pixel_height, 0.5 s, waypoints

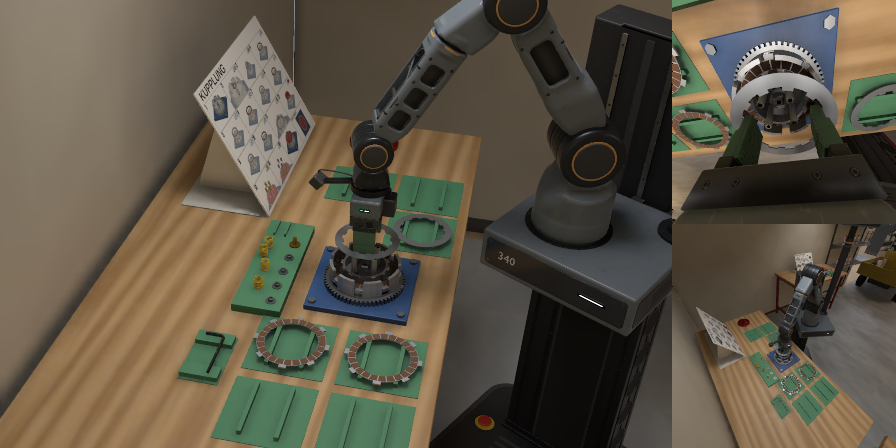R 93 978 1399, 1 100 1, 21 -1 98, 61. Base. Camera 1088, 2 56 83, 100 -4 0

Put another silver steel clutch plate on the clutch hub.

R365249082499500500503 B500500500
